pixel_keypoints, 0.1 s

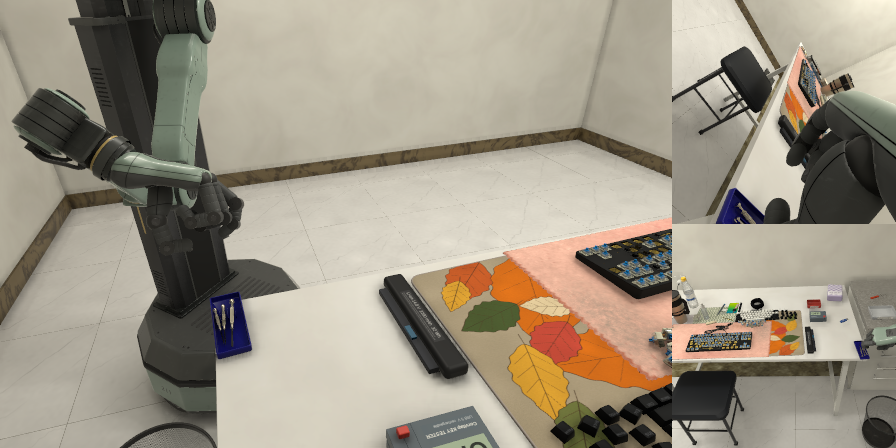R -192 33 637, 33 93 15, 92 -35 15, 23, tips 22 27 129, 22 86 131, 8 53 90, -13 49 80. Camera 432, -4 -87 -49

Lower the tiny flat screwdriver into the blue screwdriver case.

done
